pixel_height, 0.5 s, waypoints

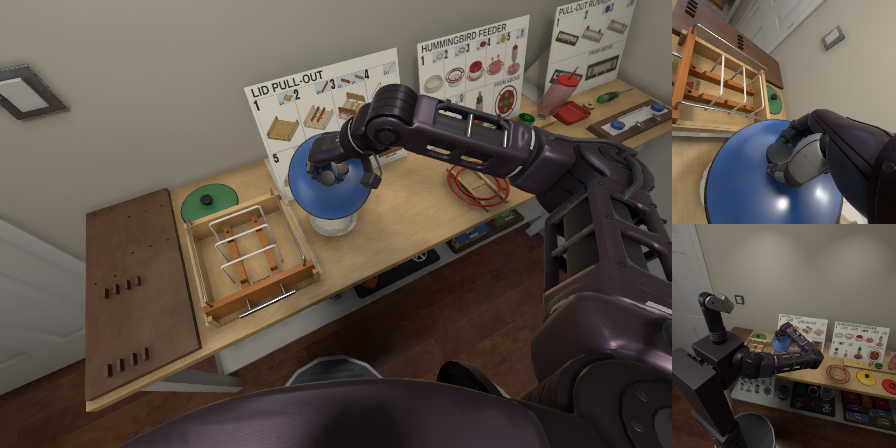R -16 402 366, 3 98 20, -96 -2 27, 22, tips 14 21 104, 20 58 105, 5 54 105, -9 36 47, -18 35 43. Base. Head -5 58. Camera 623, 0 85 53, 100 0 0

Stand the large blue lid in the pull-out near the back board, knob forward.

R262185229546451502485t502528489i498483494m499490495r500500500l501499501 B500500500 E499500
